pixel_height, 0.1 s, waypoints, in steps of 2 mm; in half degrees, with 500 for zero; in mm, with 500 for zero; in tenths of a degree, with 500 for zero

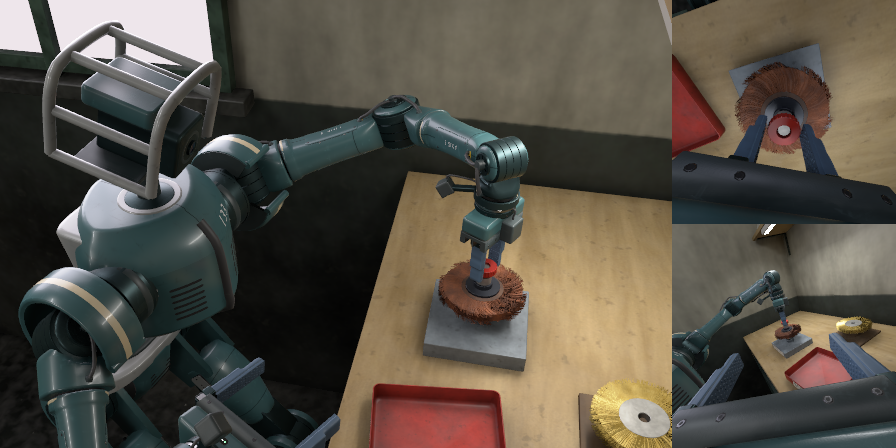R -62 672 558, 66 7 75, 75 6 -66, 110. L 237 800 937, -1 100 0, 67 1 74, 43. Base. Camera 1800, -1 60 80, 100 2 0

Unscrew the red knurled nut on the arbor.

L485265500500507500500 B500500500
